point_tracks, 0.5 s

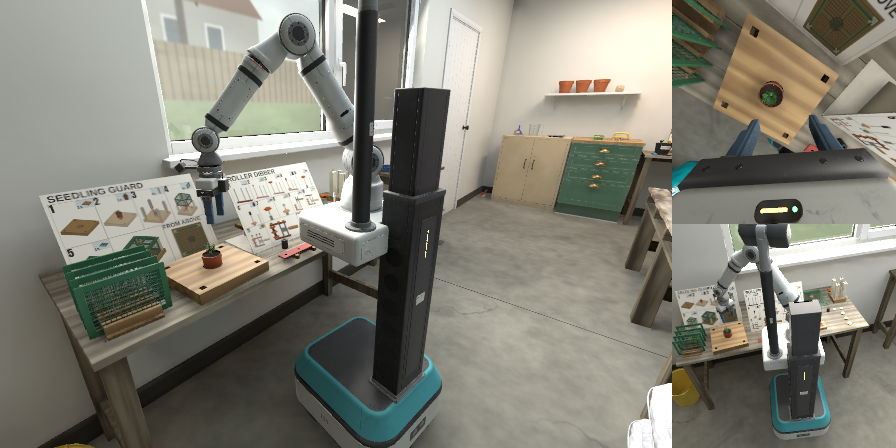R -365 -25 936, -2 94 34, 0 -34 94, 70. Base. Camera 1209, 0 -94 -35
0: (209.8, 175.4, 0.895)
1: (209.0, 219.6, 0.894)
2: (220.0, 210.1, 0.978)
base: (0.000, 0.000, 0.000)

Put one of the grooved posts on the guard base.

0: (246.2, 156.5, 1.001)
1: (245.8, 194.9, 1.013)
2: (253.1, 190.1, 1.073)
